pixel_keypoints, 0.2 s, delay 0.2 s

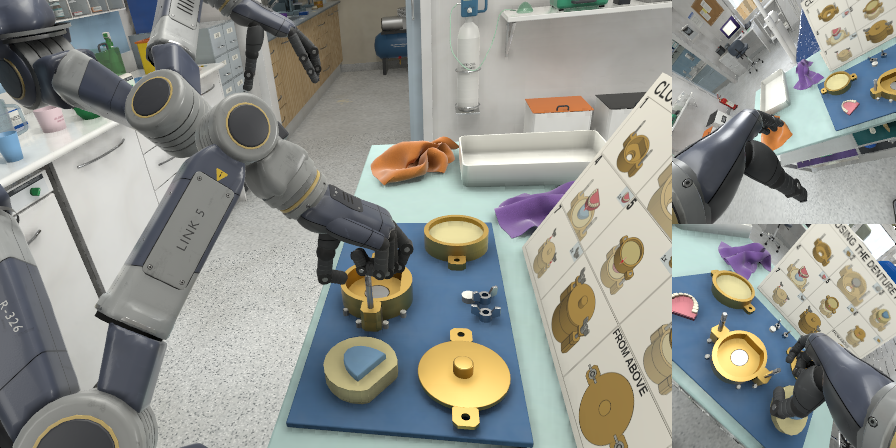R 36 69 591, 11 87 48, 99 -13 0, 25, tips 16 19 110, 16 75 110, 6 44 74, -10 40 66, -21 39 59. L -96 -253 849, 11 87 47, -99 13 -1, 96, tips 15 12 123, 21 -106 124, 4 -106 125, -13 -107 122, -28 -104 102. Base. Camera 433, -11 -87 -47

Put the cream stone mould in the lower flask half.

R514503444504630468543644430t500496497i500503497m500500501r500500501l500500501 L433173500 B500500500
